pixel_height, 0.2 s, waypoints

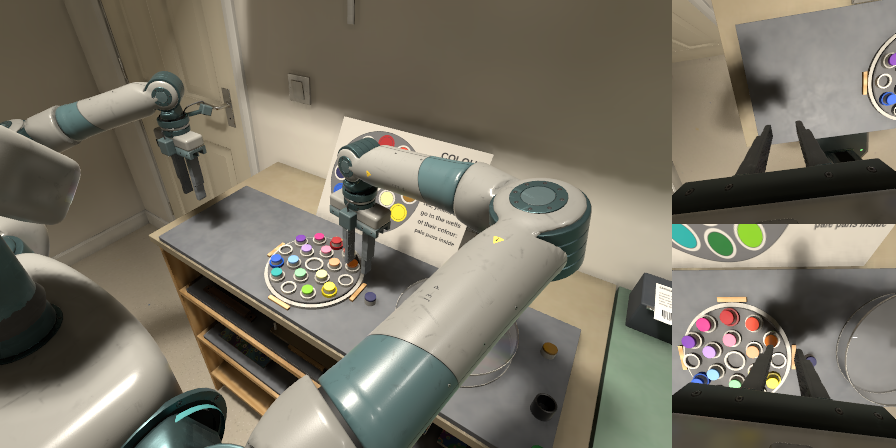R 42 585 624, 0 100 0, 71 0 -71, 40. L -377 518 827, 0 100 0, 81 0 -58, 44. Base. Camera 664, -1 61 80, 100 1 0

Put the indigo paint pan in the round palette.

R366279069500485500500 L193190146500500500500 B500500500
